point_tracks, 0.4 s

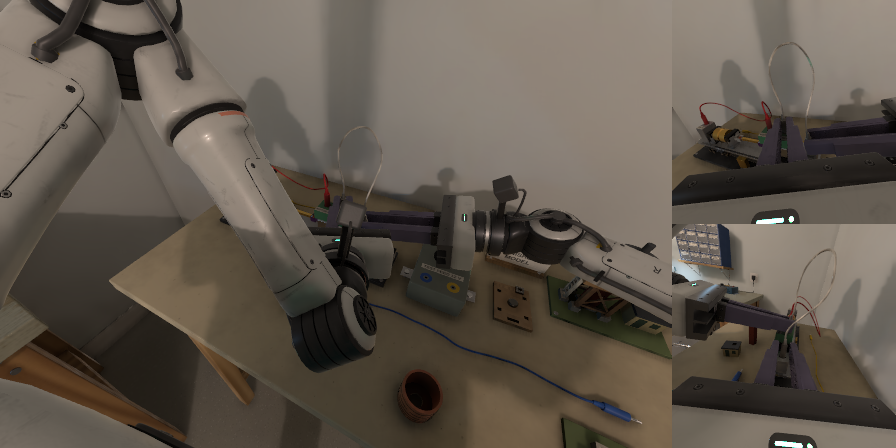R 59 -1 470, -91 -7 40, 36 -62 70, 20. L 12 -34 462, 6 -50 87, 100 3 -5, 10. Base. Camera 410, 0 -75 -66
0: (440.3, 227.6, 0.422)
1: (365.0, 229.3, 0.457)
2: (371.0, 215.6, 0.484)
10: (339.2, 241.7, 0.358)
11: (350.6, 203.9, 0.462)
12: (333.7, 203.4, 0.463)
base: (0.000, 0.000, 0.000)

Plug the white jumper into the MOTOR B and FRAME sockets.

0: (441.5, 228.7, 0.422)
1: (366.0, 230.3, 0.456)
2: (372.0, 216.5, 0.484)
10: (339.1, 241.4, 0.356)
11: (353.5, 204.0, 0.460)
12: (330.8, 203.1, 0.461)
